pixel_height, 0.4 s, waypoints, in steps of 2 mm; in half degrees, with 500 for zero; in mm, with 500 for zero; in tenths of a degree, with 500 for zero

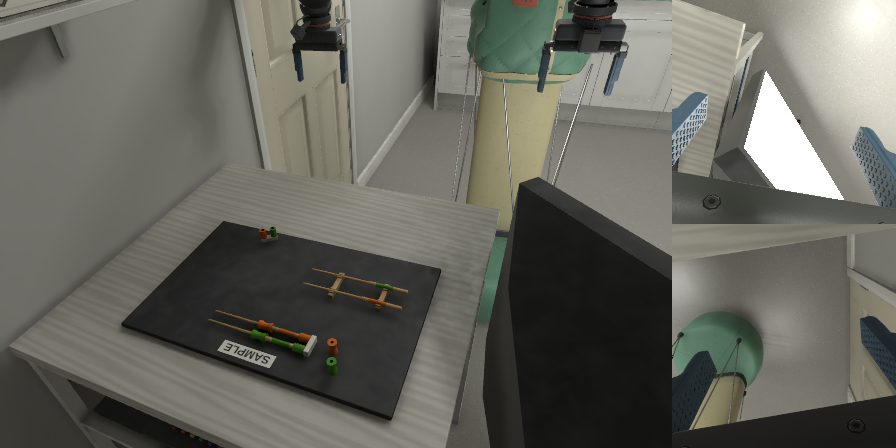R -63 392 1171, 0 100 0, -95 0 31, 110. L 451 342 869, 0 100 0, 95 0 -31, 110. Base. Camera 1492, -4 60 80, 100 6 0

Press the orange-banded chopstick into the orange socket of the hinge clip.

R321076550 L573086575 B550592409
